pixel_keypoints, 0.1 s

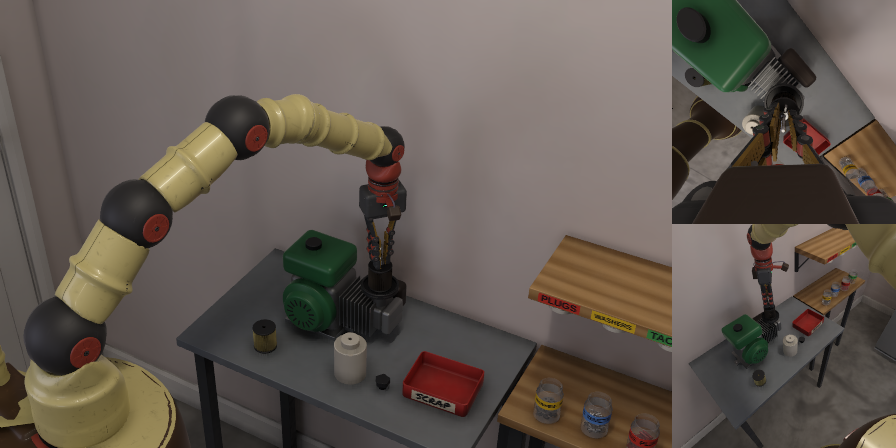R 99 70 2065, 0 82 57, 96 -17 24, 13. Camera 1483, -1 -82 -57

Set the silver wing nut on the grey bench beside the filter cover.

R545477499540547498548540501
